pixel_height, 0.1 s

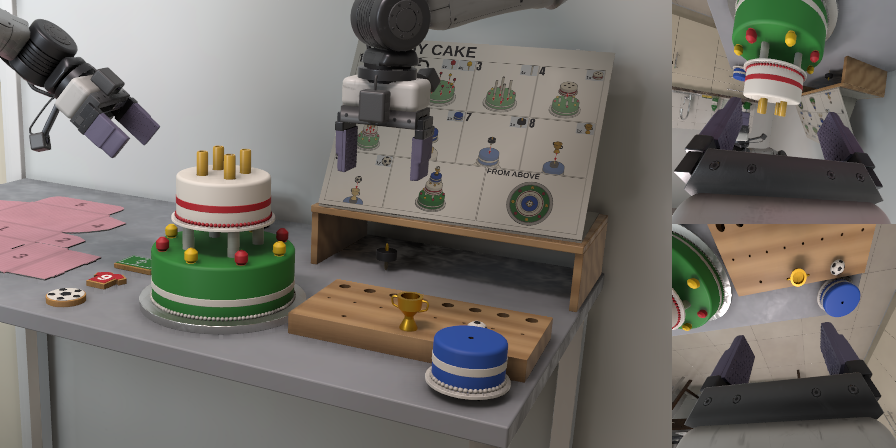R 65 218 1079, 0 100 0, 92 0 -40, 82. L -285 234 1287, 75 64 -17, 22 0 98, 94. Base. Camera 465, 1 26 96, 100 -4 0

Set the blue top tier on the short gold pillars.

R419181235500499500506 L130136231 B500500500
